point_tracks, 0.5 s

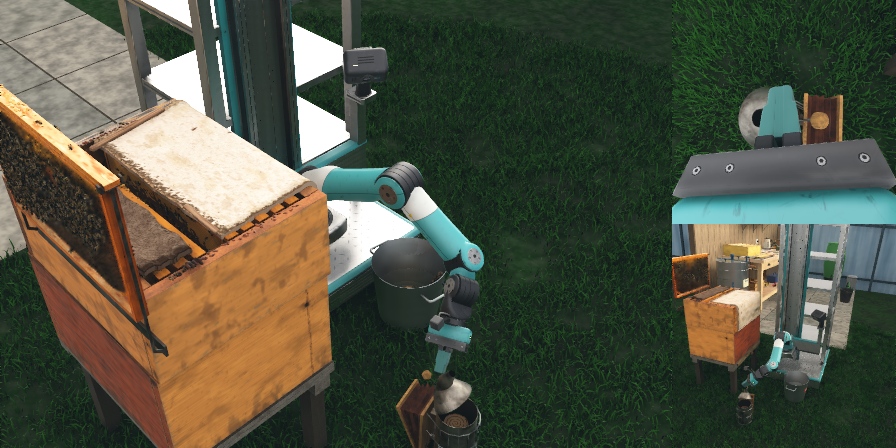R 244 336 1914, -28 95 -13, -92 -23 32, 0. Camera 1790, -3 -77 -63
0: (452.9, 317.1, 1.930)
1: (443.6, 367.9, 1.911)
2: (435.4, 365.5, 1.917)

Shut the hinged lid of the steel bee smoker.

0: (473.5, 331.9, 1.916)
1: (468.2, 383.9, 1.896)
2: (459.6, 382.0, 1.901)
